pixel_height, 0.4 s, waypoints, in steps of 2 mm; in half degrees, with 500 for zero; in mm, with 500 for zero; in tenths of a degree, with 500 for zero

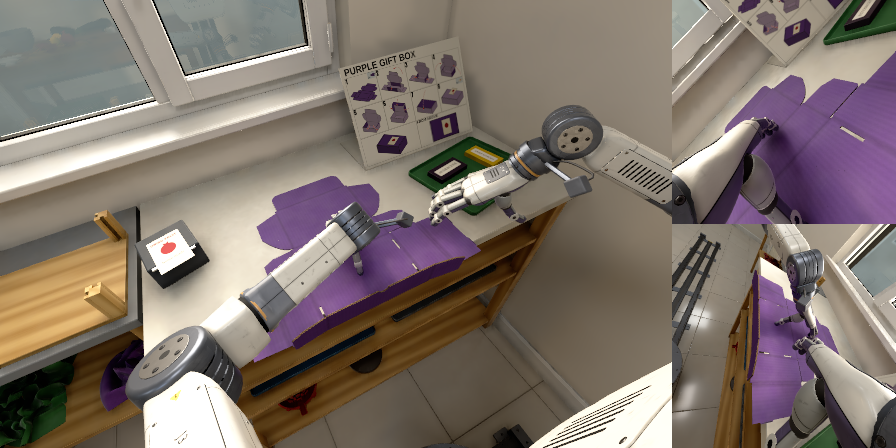R 243 478 432, 2 100 0, -100 2 8, 96, tips 15 -37 106, 21 130 107, 4 131 108, -12 131 104, -31 125 83. L -10 582 475, -1 100 4, 18 4 -98, 96, tips 15 27 114, 21 -122 114, 4 -122 115, -13 -123 112, -28 -118 92. Base. Camera 1440, -7 72 69, 100 9 0

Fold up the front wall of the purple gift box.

R480207473501475495500t500500500i500500500m500500500r500500500l500500500 L351243440500499500500t501488507i500519510m500517510r500519510l501519514 B500500500
